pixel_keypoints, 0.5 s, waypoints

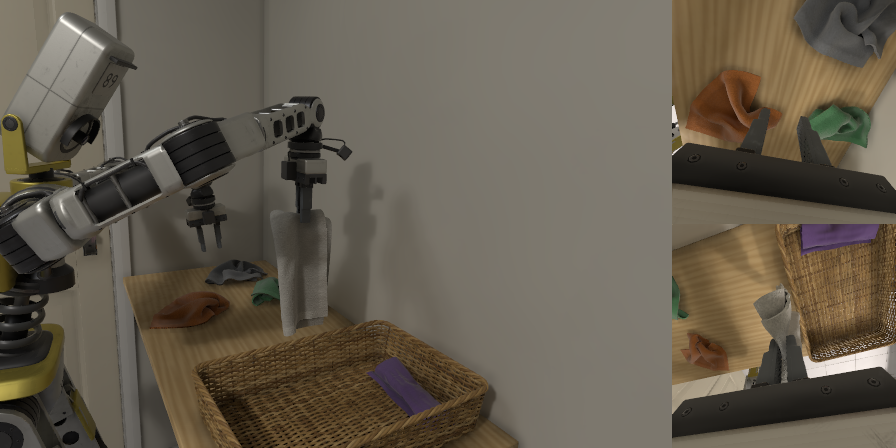R -68 -16 927, -4 98 21, 47 21 -86, 8. L -379 66 1362, 9 96 26, 87 -21 45, 37. Base. Camera 532, 4 -98 -21

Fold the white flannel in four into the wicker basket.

R492403456488492455492496460 L369474500 B500500500
